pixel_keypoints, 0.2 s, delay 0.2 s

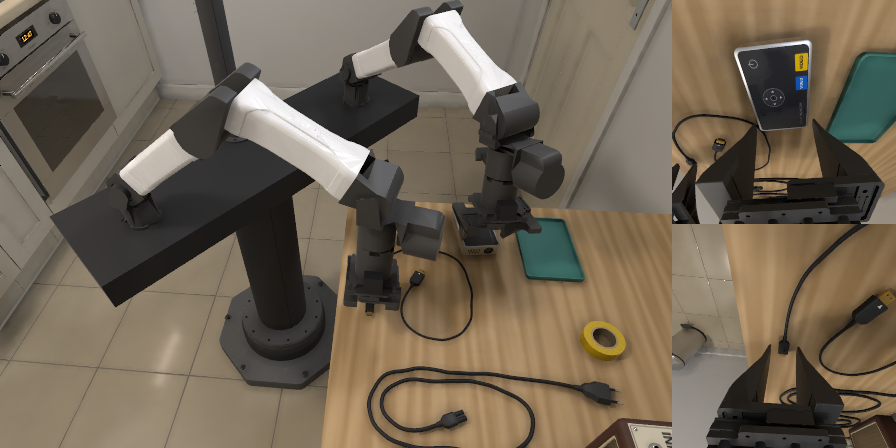R 61 126 786, -2 84 54, 99 7 -7, 34. L 280 17 857, 4 85 52, 100 -5 1, 75. Camera 681, -2 -69 -72

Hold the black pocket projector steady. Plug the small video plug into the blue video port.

R538522502 L653429502669512501620516502
